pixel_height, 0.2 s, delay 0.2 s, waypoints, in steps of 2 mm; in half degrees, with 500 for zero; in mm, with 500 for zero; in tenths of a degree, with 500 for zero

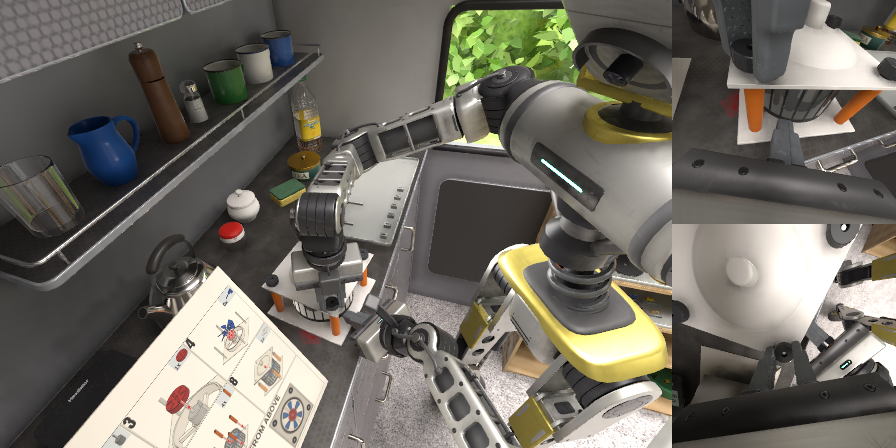R -48 522 378, -1 100 0, 99 1 14, 23. L -17 611 401, -61 50 61, 71 1 70, 0. Base. Camera 1491, -5 66 75, 100 8 0

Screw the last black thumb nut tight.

R331300484500505499477 L351321434498499496501
